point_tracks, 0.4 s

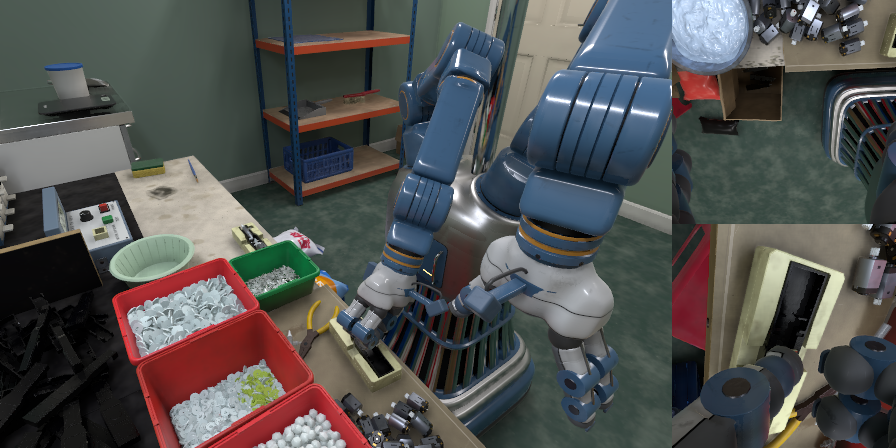R 59 171 604, -30 93 23, -67 -3 -75, 6, tips 0 -1 114, 15 27 95, -15 28 95. L 181 118 382, 1 85 52, -55 -43 71, 115, tips 0 72 116, 15 -71 117, -15 -71 117. Camera 510, -1 -85 -52
0: (398.6, 263.3, 0.577)
1: (377.5, 331.3, 0.614)
2: (367.6, 334.3, 0.594)
3: (0.000, -0.001, 0.114)
4: (0.015, 0.027, 0.095)
5: (-0.015, 0.028, 0.095)
10: (553.7, 242.3, 0.319)
11: (464.6, 303.4, 0.430)
12: (588.3, 394.0, 0.334)
13: (0.000, 0.072, 0.116)
14: (0.015, -0.071, 0.117)
15: (-0.015, -0.071, 0.117)

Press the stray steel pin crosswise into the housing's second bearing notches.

0: (398.5, 270.6, 0.584)
1: (377.2, 337.3, 0.621)
2: (367.5, 340.3, 0.601)
3: (0.000, 0.000, 0.114)
4: (0.015, 0.028, 0.096)
5: (-0.016, 0.027, 0.095)
10: (553.8, 242.4, 0.319)
11: (464.6, 303.4, 0.430)
12: (588.3, 394.0, 0.334)
